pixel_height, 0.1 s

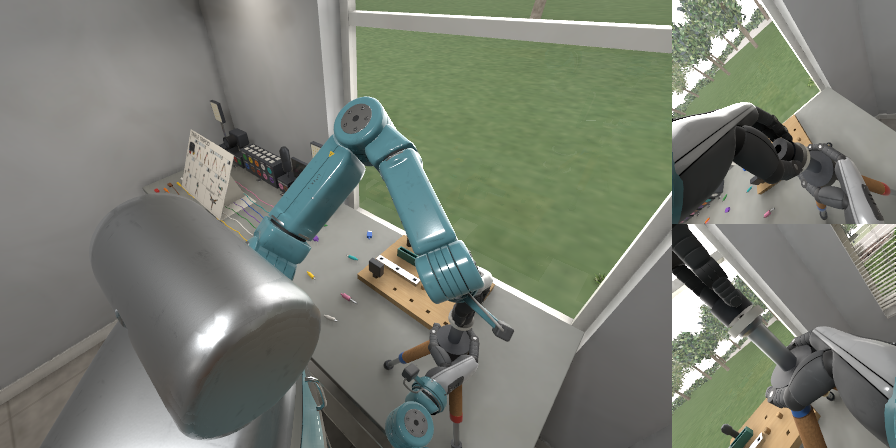R 208 630 369, 9 9 99, 100 3 -9, 34, tips 15 22 123, 23 74 124, 6 67 124. L 208 516 337, 0 100 0, -67 0 -74, 30, tips 16 -24 124, 24 -69 125, 6 -70 125. Base. Camera 863, -4 65 76, 100 6 0

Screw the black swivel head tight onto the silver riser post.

R449328232500500499485t497516497i500490499m499493497 L464310347499553499486t499491498i500503500m500505499 B500500500
